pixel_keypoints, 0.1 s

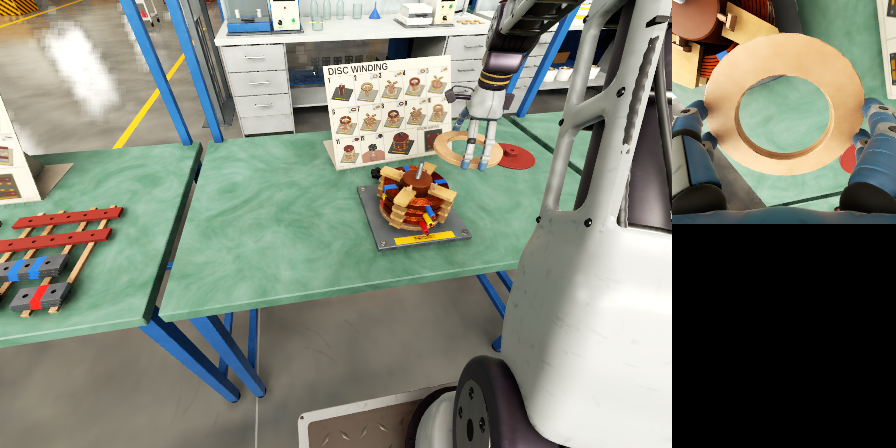R 332 -192 696, 0 69 72, 17 -71 68, 126, tips 20 -83 140, 18 85 139, -18 85 140, -18 -85 140. Base. Camera 1374, 0 -69 -72

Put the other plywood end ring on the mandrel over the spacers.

R635300436609400449625359439t499537509i500443510m500442510r500557509 B500500500
